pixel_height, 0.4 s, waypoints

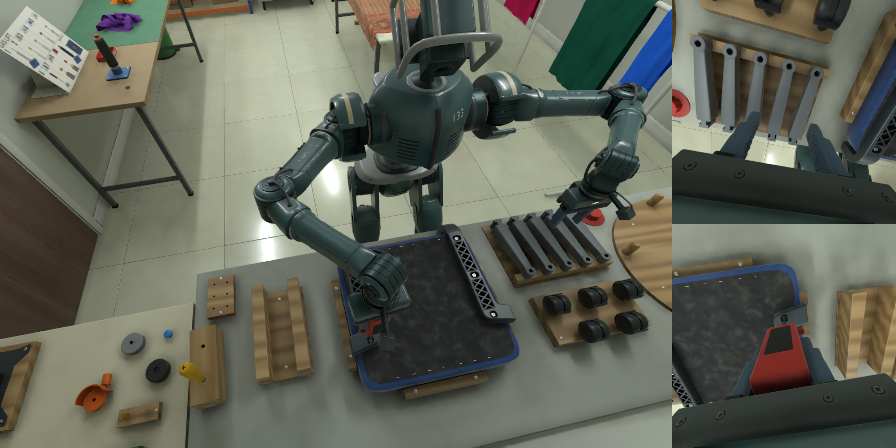R 64 710 244, 0 100 0, -96 0 -28, 42. L 602 747 524, 0 100 0, -98 0 -19, 60. Base. Camera 968, -2 82 58, 100 3 0

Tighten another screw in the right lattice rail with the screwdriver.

R373304287500500500490 L565220222500500500500
